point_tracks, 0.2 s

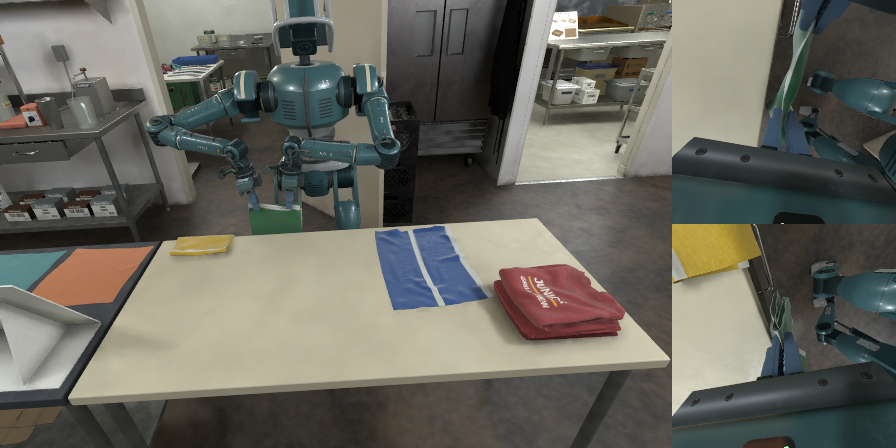R -276 -62 1311, 21 83 52, -4 -52 85, 4. L -162 -68 1305, -11 85 52, -3 -53 85, 8. Base. Camera 1524, -5 -85 -53
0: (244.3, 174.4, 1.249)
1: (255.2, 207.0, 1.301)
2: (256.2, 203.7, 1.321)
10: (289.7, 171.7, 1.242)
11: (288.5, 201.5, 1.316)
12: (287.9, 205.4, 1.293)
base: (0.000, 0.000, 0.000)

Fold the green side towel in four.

0: (244.3, 174.4, 1.249)
1: (255.2, 207.0, 1.301)
2: (256.2, 203.5, 1.322)
10: (289.7, 171.6, 1.242)
11: (288.5, 201.6, 1.315)
12: (287.9, 205.1, 1.294)
